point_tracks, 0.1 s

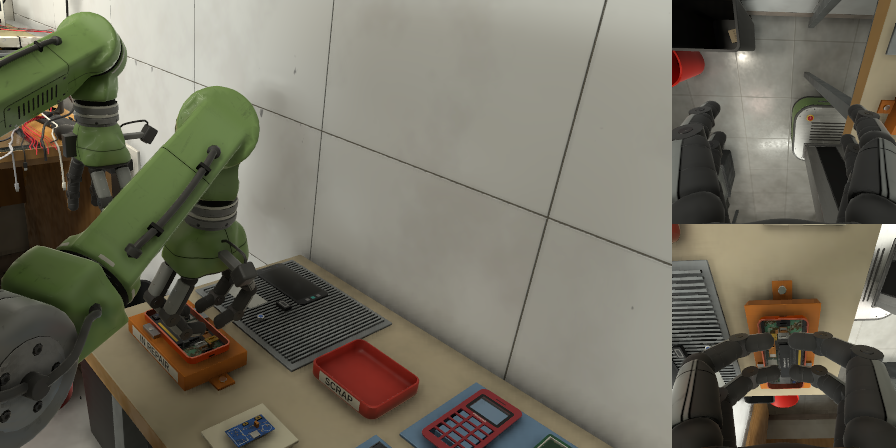R -167 122 705, -18 86 47, -74 20 -65, 12, tips 18 -16 131, 18 12 131, -18 12 131, -18 -12 130. L -359 -11 887, -10 91 40, 68 36 -65, 126, tips 18 74 147, 18 -74 147, -18 -74 147, -18 74 147. Base. Camera 1205, 10 -91 -40
0: (206.0, 239.0, 0.649)
1: (210.3, 318.2, 0.716)
2: (187.0, 326.4, 0.695)
3: (0.018, -0.016, 0.131)
4: (0.018, 0.012, 0.131)
5: (-0.018, 0.012, 0.131)
6: (-0.018, -0.012, 0.130)
10: (97.5, 140.3, 0.840)
11: (123.3, 233.0, 0.840)
12: (84.0, 199.9, 0.935)
13: (0.018, 0.074, 0.147)
14: (0.018, -0.074, 0.147)
15: (-0.018, -0.074, 0.147)
16: (-0.018, 0.074, 0.147)
base: (0.000, 0.000, 0.000)

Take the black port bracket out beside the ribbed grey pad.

0: (206.3, 239.5, 0.649)
1: (206.1, 320.1, 0.712)
2: (191.6, 325.2, 0.699)
3: (0.018, -0.012, 0.128)
4: (0.018, 0.004, 0.126)
5: (-0.018, 0.005, 0.126)
6: (-0.018, -0.004, 0.127)
10: (97.6, 140.4, 0.840)
11: (123.4, 233.1, 0.841)
12: (84.1, 200.0, 0.935)
